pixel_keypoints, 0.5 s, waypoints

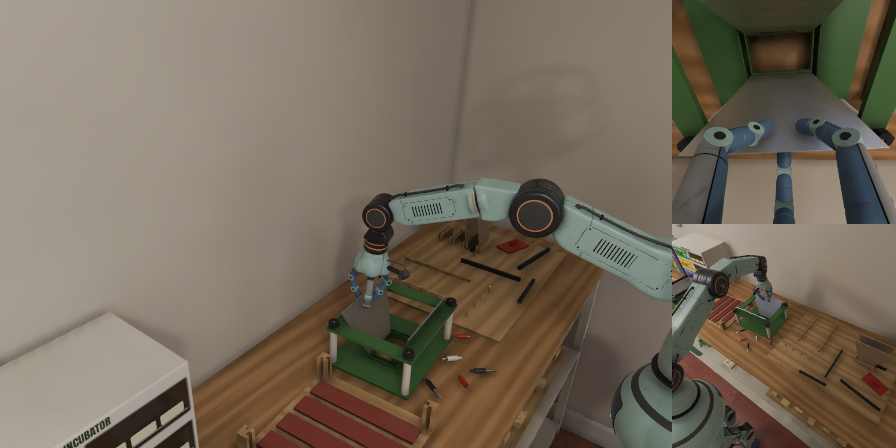R 81 190 1395, -10 87 49, -91 11 -40, 31, tips 0 -23 146, 21 12 147, -20 12 146. Base. Camera 1739, 2 -90 -44

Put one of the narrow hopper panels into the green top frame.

R536525496540581498520586495t500500500i500500500m500500500 B500500500
